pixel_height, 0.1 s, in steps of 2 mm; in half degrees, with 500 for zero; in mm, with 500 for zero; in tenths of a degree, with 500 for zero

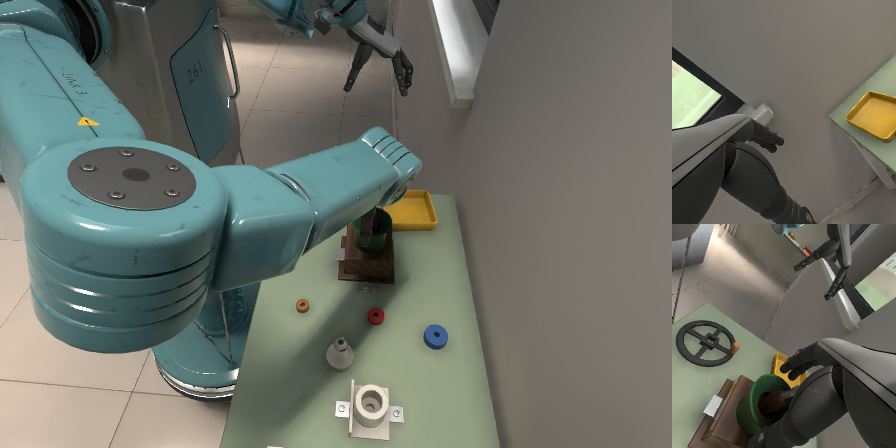R 71 468 441, 0 100 1, 29 -1 96, 82, tips 15 -1 125, 24 96 126, 7 96 126. L 92 403 750, 0 100 0, -100 0 7, 96, tips 15 12 123, 21 -106 124, 4 -106 125. Base. Camera 1387, 2 74 67, 100 -2 0

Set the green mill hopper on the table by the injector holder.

R370224450500500500493t500505499i500494499m500493499 L375087492
